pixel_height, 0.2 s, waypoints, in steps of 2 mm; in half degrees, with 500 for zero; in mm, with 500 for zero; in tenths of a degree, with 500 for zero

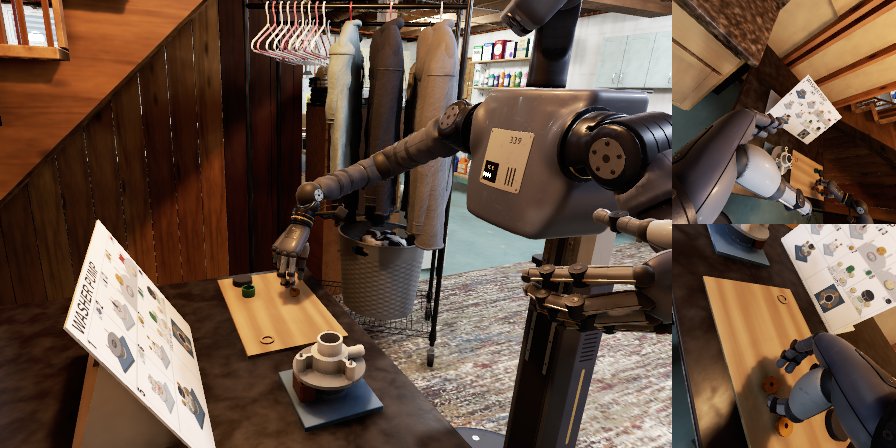R -89 458 1011, 0 100 0, -41 0 -91, 38, tips 15 20 125, 23 73 126, 6 74 125, -10 40 66, -22 39 60. L 236 138 398, -50 11 86, 76 -41 50, 96, tips 15 12 123, 21 -106 124, 4 -106 125, -13 -107 122, -28 -104 102. Base. Camera 1281, 1 29 96, 100 -3 0

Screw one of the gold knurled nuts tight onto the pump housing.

R294279412500500500501i500500500m500499500r500500500l500500500 L572247572500500500500t500500500 B500500500
